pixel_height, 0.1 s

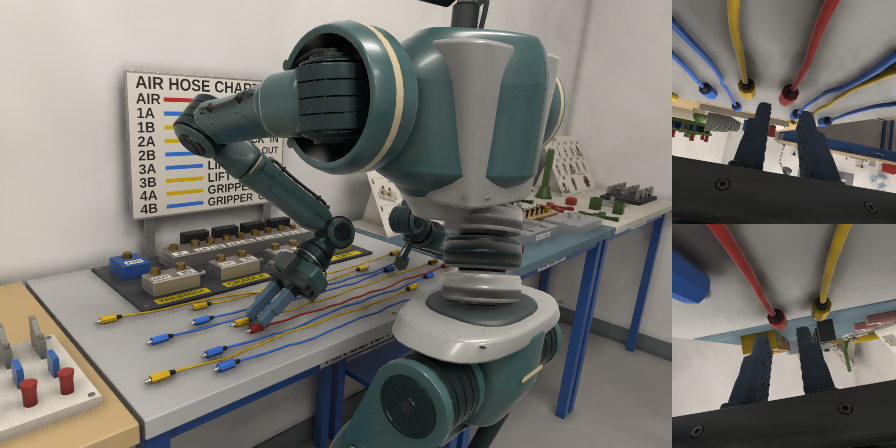R 297 377 1180, 61 56 56, -69 2 72, 24. L -111 377 788, -59 58 -56, 69 0 -72, 24. Base. Camera 408, 1 25 97, 100 -6 0

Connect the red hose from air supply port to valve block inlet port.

R444260018500500500500 L258320019500500500500 B500500500
